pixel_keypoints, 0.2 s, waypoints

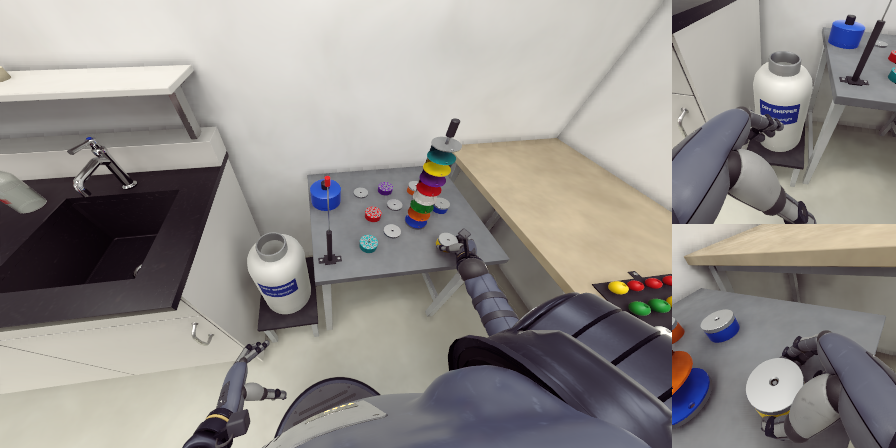R 415 72 830, -29 -7 95, 92 -29 26, 60, tips 14 9 124, 24 84 125, 6 84 125, -10 40 61, -21 40 56. L -151 343 531, 55 25 80, 52 64 -56, 96, tips 15 12 123, 21 -106 124, 4 -106 125, -13 -107 122, -28 -104 102. Base. Head -21 49. Camera 1135, 0 -66 -75

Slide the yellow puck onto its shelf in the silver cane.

R642529473606525480620517475t503525497i499487499m500488498r500500497l500500499 L388738500 B500500500
